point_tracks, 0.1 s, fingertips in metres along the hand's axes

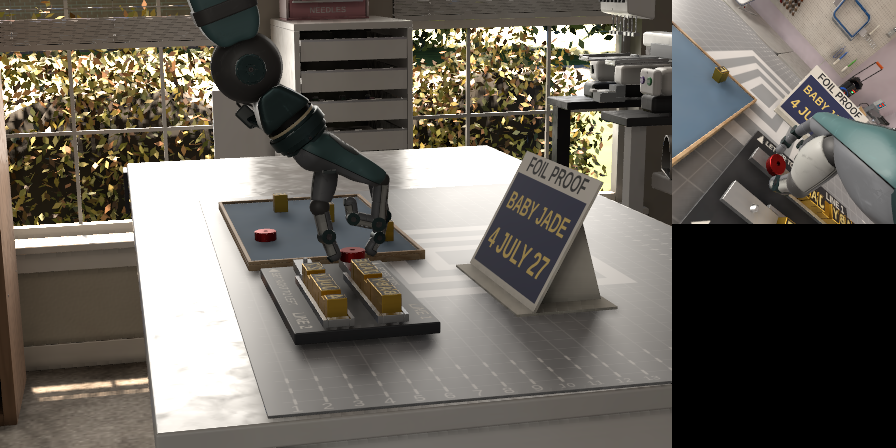R 19 26 1261, 2 98 22, 98 -6 18, 17, tips 8 24 124, 22 69 125, 7 44 67. Base. Camera 348, -2 -98 -22
0: (349.7, 140.1, 1.235)
1: (335.7, 246.8, 1.258)
2: (367.8, 244.6, 1.265)
3 thumb: (0.008, 0.024, 0.124)
4 index: (0.022, 0.069, 0.125)
5 middle: (0.007, 0.044, 0.067)
base: (0.000, 0.000, 0.000)

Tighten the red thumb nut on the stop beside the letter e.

0: (349.6, 140.2, 1.235)
1: (340.7, 246.6, 1.259)
2: (362.6, 245.1, 1.263)
3 thumb: (-0.002, 0.033, 0.124)
4 index: (0.033, 0.061, 0.125)
5 middle: (0.007, 0.044, 0.069)
